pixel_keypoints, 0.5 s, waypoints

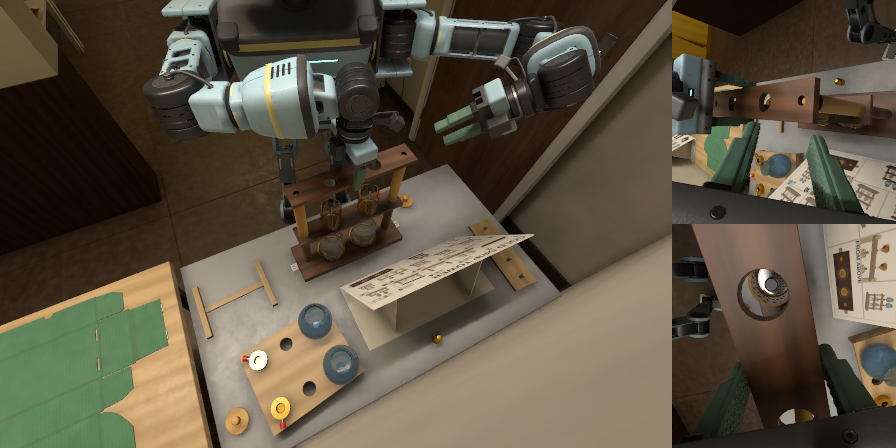R 33 -111 691, -1 52 85, 43 77 -47, 57. L 229 -190 641, -79 28 55, 62 30 73, 42. Base. Camera 1604, 0 -52 -86

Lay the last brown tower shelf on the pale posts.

R517371518507416512521446519 L670321499613374499602351500 B500500500
